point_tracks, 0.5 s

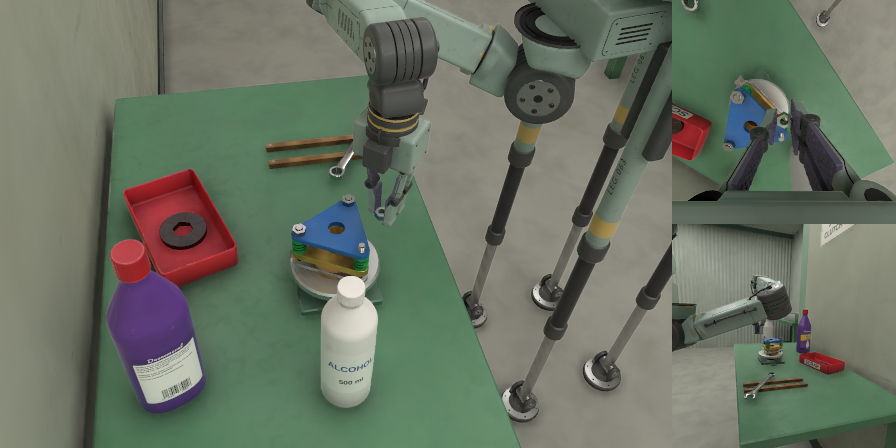R 68 -28 915, -1 67 74, 86 38 -33, 17. Base. Camera 816, 2 -68 -73
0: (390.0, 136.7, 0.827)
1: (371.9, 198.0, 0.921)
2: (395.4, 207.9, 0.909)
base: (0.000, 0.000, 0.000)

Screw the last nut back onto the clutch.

0: (366.6, 162.4, 0.809)
1: (350.3, 227.3, 0.898)
2: (373.8, 228.7, 0.897)
